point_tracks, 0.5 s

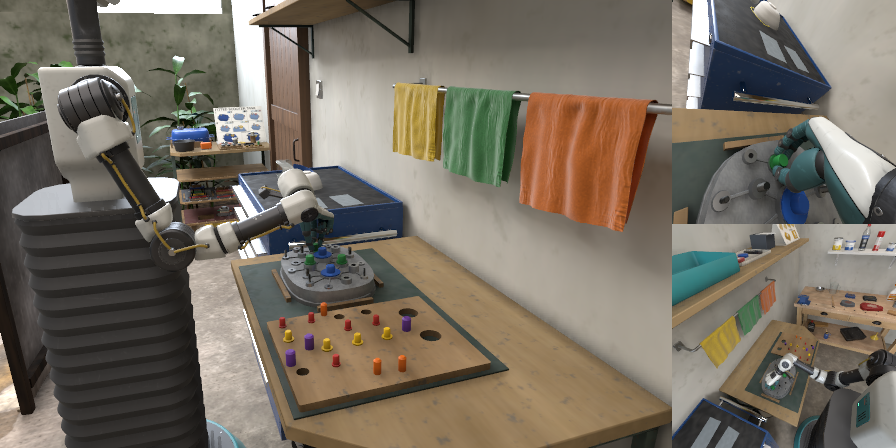R -60 56 1355, 5 93 36, 40 -35 85, 14, tips 14 32 124, 24 60 125, 6 62 125, -10 43 56, -22 42 52. Base. Camera 535, -2 -95 -31
0: (310.0, 201.7, 1.311)
1: (310.1, 245.8, 1.340)
2: (315.5, 241.0, 1.369)
3: (0.014, 0.032, 0.124)
4: (0.024, 0.060, 0.125)
5: (0.006, 0.062, 0.125)
6: (-0.010, 0.043, 0.056)
7: (-0.022, 0.042, 0.052)
base: (0.000, 0.000, 0.000)

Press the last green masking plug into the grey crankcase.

0: (309.7, 200.2, 1.309)
1: (310.0, 244.2, 1.340)
2: (315.3, 239.5, 1.367)
3: (0.014, 0.032, 0.125)
4: (0.024, 0.060, 0.126)
5: (0.006, 0.063, 0.125)
6: (-0.010, 0.042, 0.058)
7: (-0.021, 0.041, 0.054)
